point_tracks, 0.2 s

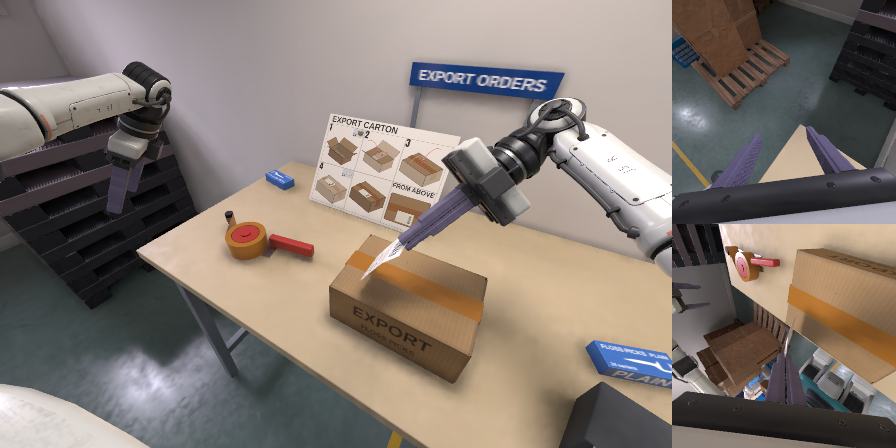R 117 26 428, -75 63 20, 65 76 7, 0. L -480 -63 600, -52 74 43, -21 -60 77, 80. Base. Head 25 38. Camera 1371, 0 -79 -61
0: (471.1, 190.4, 0.404)
1: (403.4, 234.2, 0.428)
2: (411.3, 243.6, 0.429)
10: (132.3, 149.4, 0.548)
11: (130.8, 184.1, 0.639)
12: (112.9, 207.2, 0.562)
base: (0.000, 0.000, 0.000)
head: (0.430, 0.662)

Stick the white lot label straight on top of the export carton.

0: (471.4, 190.4, 0.404)
1: (403.7, 234.2, 0.428)
2: (411.5, 243.6, 0.429)
10: (132.3, 149.5, 0.549)
11: (130.7, 184.2, 0.639)
12: (112.9, 207.3, 0.562)
head: (0.428, 0.662)
